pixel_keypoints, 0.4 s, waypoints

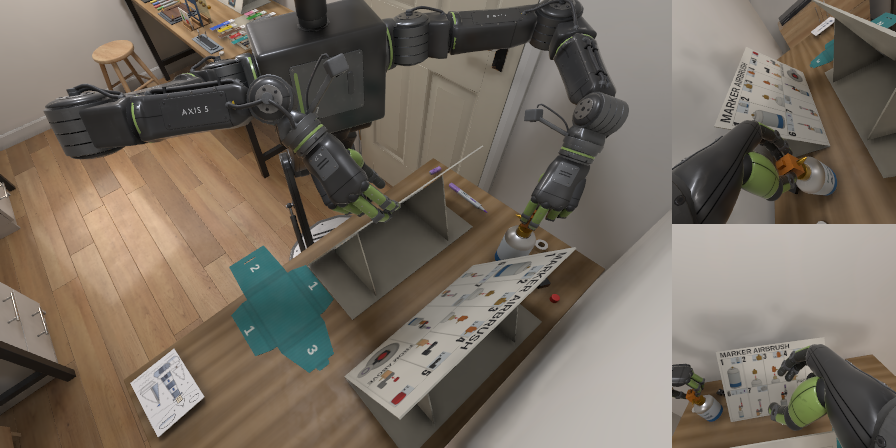R 77 -47 580, 69 31 66, 23 77 -60, 40, tips 15 19 124, 24 74 125, 6 74 125, -10 40 66, -21 39 60. L 419 -18 763, 9 59 80, 59 -68 44, 19, tips 15 -29 124, 24 -64 125, 6 -63 125, -10 -43 56, -22 -42 51. Base. Camera 825, -9 -59 -80

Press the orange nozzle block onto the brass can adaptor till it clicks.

R495408500541437498551474503t500500500i500500500m500500500r500500499l500501499 L716429505696482500692493508t501486495i499506498m500507498r500501500l501500500
